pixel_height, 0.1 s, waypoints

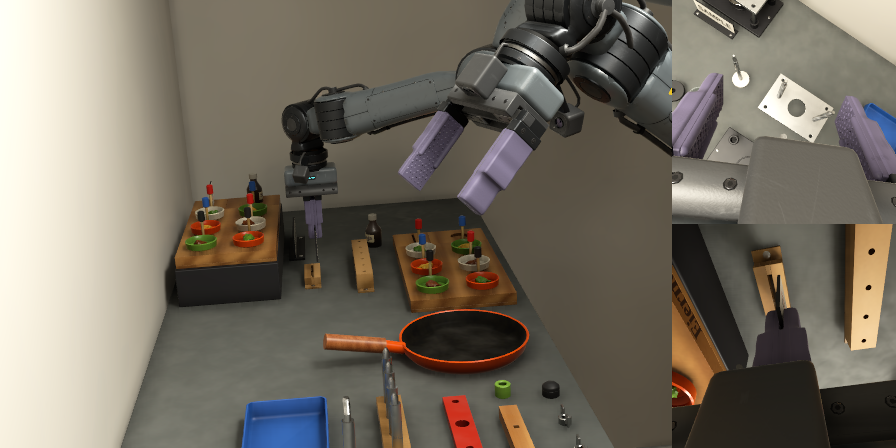R -82 579 1800, 0 100 0, 100 0 4, 2. L 81 253 897, -63 71 -32, -44 0 90, 94. Base. Camera 673, -2 30 95, 100 7 0

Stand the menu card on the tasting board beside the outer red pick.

R351214104500500500498 L444183420500500499500 B500500500
